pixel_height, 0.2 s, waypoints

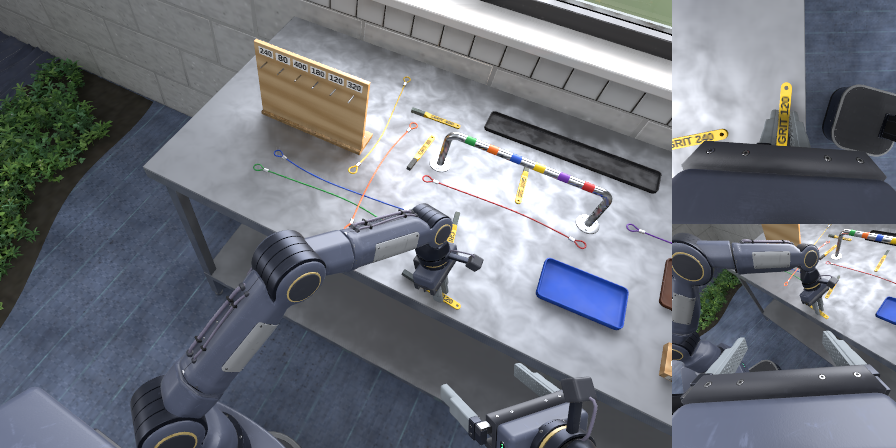R 228 662 170, -31 63 71, 95 14 29, 110. L 263 964 448, 28 94 -19, -57 0 -82, 15. Base. Camera 985, 3 84 54, 100 -3 0

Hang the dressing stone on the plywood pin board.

R485383322500500500500 L429268049512481492485 B500500500
